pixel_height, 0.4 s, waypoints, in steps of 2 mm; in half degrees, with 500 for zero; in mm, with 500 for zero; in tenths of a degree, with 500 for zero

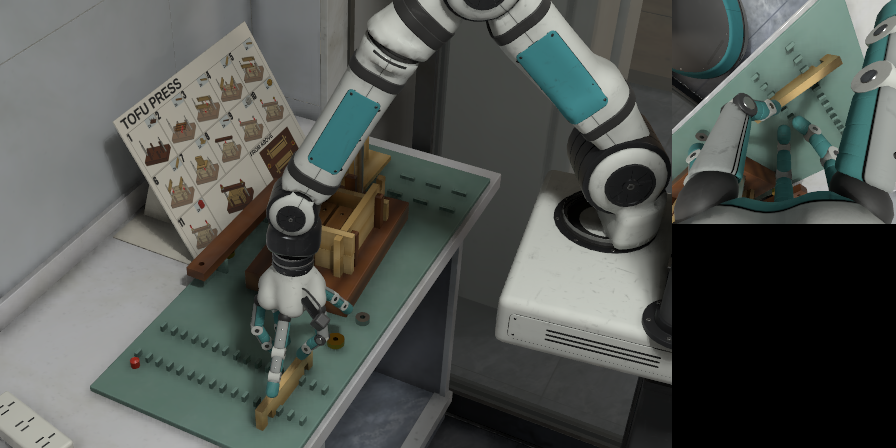R -66 1099 1124, -5 100 -8, -88 0 48, 23, tips 0 -20 146, 113 -37 129, 11 16 147, -12 16 147, -112 -36 130. Base. Camera 1960, 0 61 79, 100 0 0

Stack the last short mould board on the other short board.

R292368408499504501499t500500500i500500499m500500500r500500499l500500500 B500500500
